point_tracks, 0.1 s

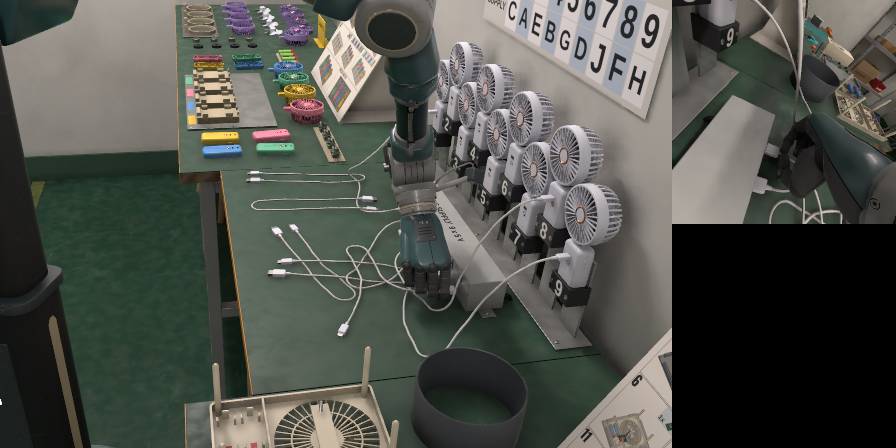R 166 119 1113, 10 87 49, 8 49 -87, 0, tips 16 38 107, 20 52 108, 6 43 70, -10 41 62, -22 40 56. Base. Camera 1470, 4 -86 -51
0: (433.5, 232.4, 1.054)
1: (434.0, 291.3, 1.121)
2: (436.5, 298.3, 1.104)
3: (0.016, 0.038, 0.107)
4: (0.020, 0.052, 0.108)
5: (0.006, 0.043, 0.070)
6: (-0.010, 0.041, 0.062)
7: (-0.022, 0.040, 0.056)
base: (0.000, 0.000, 0.000)

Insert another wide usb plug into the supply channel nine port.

0: (438.2, 230.9, 1.056)
1: (438.5, 289.7, 1.123)
2: (441.0, 296.7, 1.106)
3: (0.018, 0.047, 0.102)
4: (0.021, 0.044, 0.103)
5: (0.006, 0.043, 0.069)
6: (-0.010, 0.041, 0.061)
7: (-0.021, 0.040, 0.056)
